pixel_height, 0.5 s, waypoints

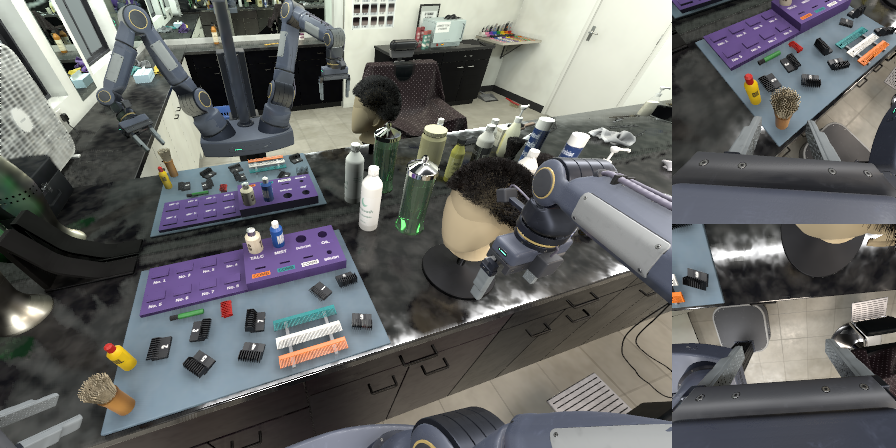R 316 438 316, 0 100 0, 96 0 29, 110. L -454 541 133, 32 70 63, 89 0 -45, 59. Base. Camera 682, 0 67 74, 100 0 0

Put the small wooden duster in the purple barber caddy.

R504282244500500500500 L064420115500501500500 B500500500
